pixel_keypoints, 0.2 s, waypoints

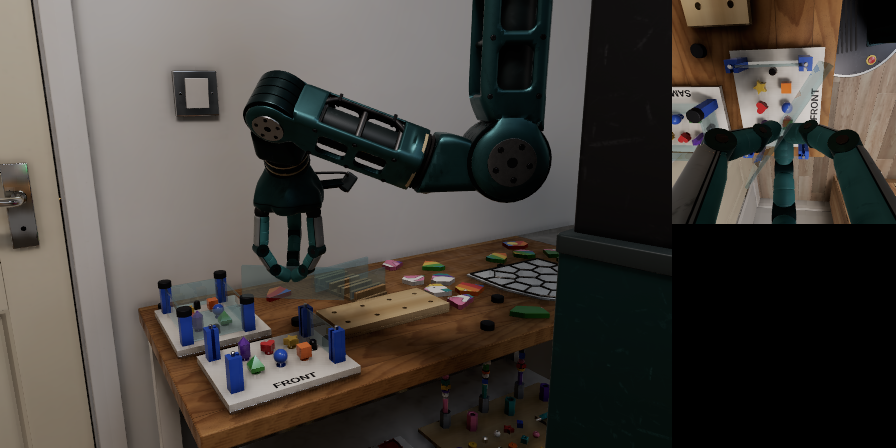R -63 67 735, 0 96 29, -5 29 -96, 2, tips 0 -12 152, 7 4 150, -7 4 150. Base. Camera 381, -3 -98 -22

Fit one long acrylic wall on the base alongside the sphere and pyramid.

R449461470451585467454592474t500511495i491495495m509494493 B500500500
